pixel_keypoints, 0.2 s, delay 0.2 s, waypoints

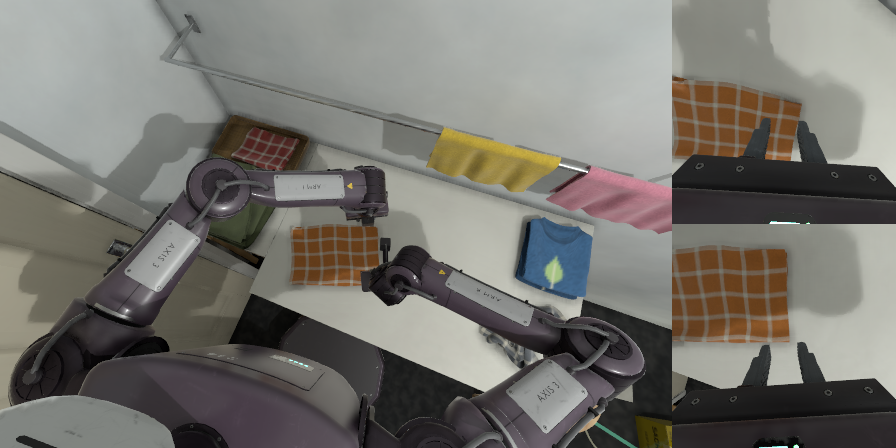R 123 143 834, 7 8 99, 99 -9 -6, 34. L 87 -21 892, 8 21 97, 99 -11 -6, 34. Base. Camera 988, -9 -32 -94

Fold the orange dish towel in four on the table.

R546586495534578497553577496 L536472496544487496526488498 B500500500
